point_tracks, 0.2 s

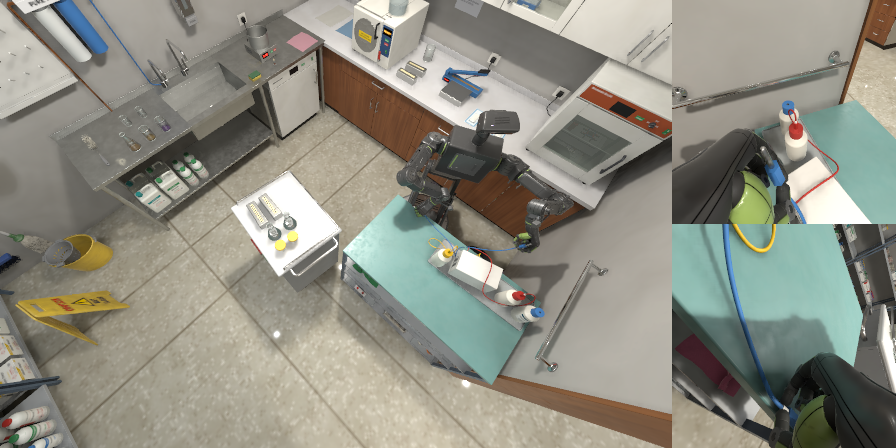R 550 -85 1695, -17 1 99, -65 75 -12, 0, tips 18 34 106, 19 53 106, 7 43 72, -10 40 64, -21 39 58. L 869 119 1226, -43 58 69, -72 -68 12, 0, tips 16 -38 105, 19 -53 108, 7 -45 63, -10 -43 56, -22 -41 51. Base. Camera 1513, 1 -40 -91
0: (427.1, 209.0, 1.577)
1: (418.6, 209.1, 1.696)
2: (416.7, 211.4, 1.694)
3: (0.018, 0.034, 0.106)
4: (0.019, 0.053, 0.106)
5: (0.007, 0.043, 0.072)
6: (-0.010, 0.040, 0.064)
7: (-0.021, 0.039, 0.058)
10: (539.8, 233.9, 1.143)
11: (513.6, 246.2, 1.228)
12: (517.0, 249.1, 1.225)
13: (0.016, -0.038, 0.105)
14: (0.019, -0.053, 0.108)
15: (0.007, -0.045, 0.063)
16: (-0.010, -0.043, 0.056)
17: (-0.022, -0.041, 0.051)
base: (0.000, 0.000, 0.000)

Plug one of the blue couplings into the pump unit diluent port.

0: (426.4, 209.8, 1.573)
1: (418.0, 209.7, 1.693)
2: (416.1, 212.0, 1.691)
3: (0.019, 0.041, 0.102)
4: (0.021, 0.046, 0.103)
5: (0.007, 0.043, 0.069)
6: (-0.010, 0.040, 0.061)
7: (-0.020, 0.039, 0.056)
10: (539.8, 233.9, 1.143)
11: (513.6, 246.2, 1.227)
12: (517.0, 249.1, 1.225)
13: (0.019, -0.051, 0.098)
14: (0.022, -0.039, 0.099)
16: (-0.011, -0.043, 0.055)
17: (-0.021, -0.042, 0.052)
